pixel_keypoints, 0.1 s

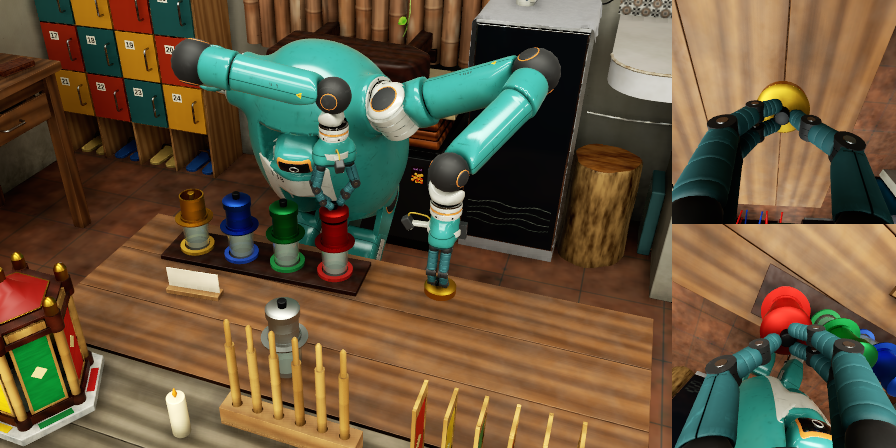R -2 -51 1493, 2 84 54, -98 12 -16, 7, tips 0 -11 145, 12 12 146, -12 13 146. L 208 105 1404, 2 85 53, 36 -50 79, 6, tips 0 13 145, 12 -10 146, -12 -10 146. Base. Camera 1723, -2 -84 -54

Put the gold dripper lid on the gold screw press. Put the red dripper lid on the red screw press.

R497391501503466501494467501t500511495i500492497m500489496 L607501500605572498602582502t500489496i500508497m500510496 B500500500
